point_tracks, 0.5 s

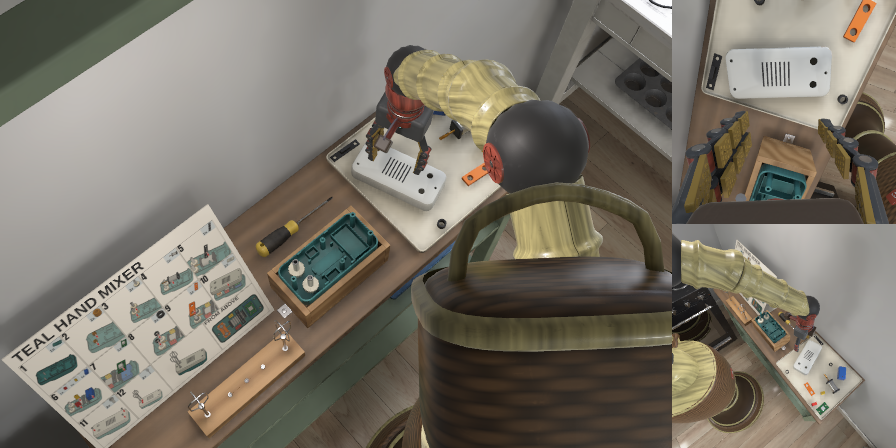R 119 -130 1435, -1 41 91, 89 42 -19, 79. Base. Camera 1439, -1 -41 -91
0: (401.6, 122.9, 1.326)
1: (373.4, 145.7, 1.444)
2: (419.2, 166.4, 1.426)
base: (0.000, 0.000, 0.000)

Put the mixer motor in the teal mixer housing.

0: (445.8, 88.3, 1.380)
1: (413.6, 124.2, 1.488)
2: (462.0, 120.2, 1.492)
